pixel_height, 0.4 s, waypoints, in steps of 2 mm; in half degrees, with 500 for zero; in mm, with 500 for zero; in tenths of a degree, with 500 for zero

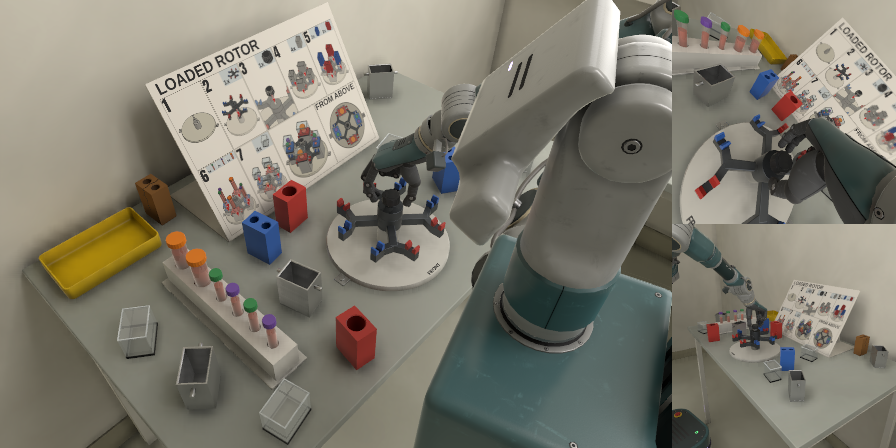R 96 676 744, 1 100 0, -94 1 34, 46, tips 15 17 124, 24 77 125, 7 78 125, -10 41 65, -21 39 59. Base. Camera 1583, -1 71 71, 100 1 0

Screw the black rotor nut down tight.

R390196454500456500501t500499500i500500500m500500500r500500501l500500500 B500499500
